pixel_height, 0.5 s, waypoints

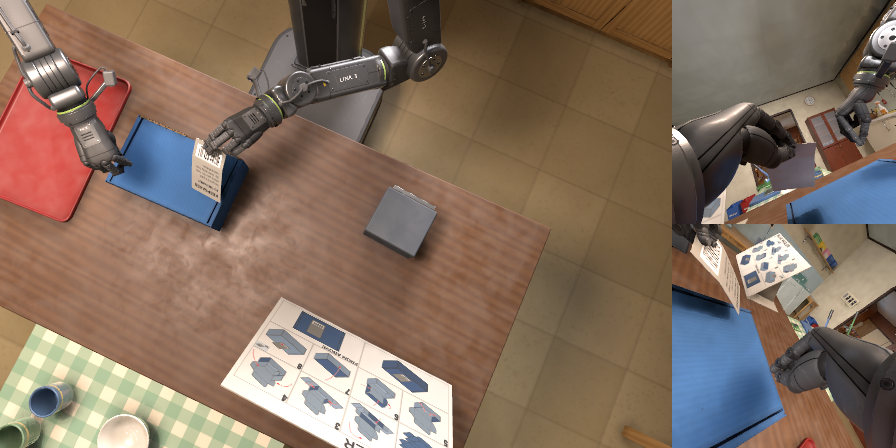R -421 904 238, 7 98 -19, 36 -21 -91, 0, tips 11 37 102, 21 40 105, 4 42 105, -8 35 51, -18 33 46. L -236 864 260, -76 43 -48, 20 87 45, 0, tips 13 -35 104, 20 -42 105, 6 -46 105, -8 -36 47, -18 -35 43. Base. Camera 1047, 1 99 13, 100 -1 0

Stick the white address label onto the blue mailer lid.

R123163143t499501499i499500500m500499499r500500500l500500500 L161145170500500500501t503491497i499506498m499503499r500501501l500500500 B500500500
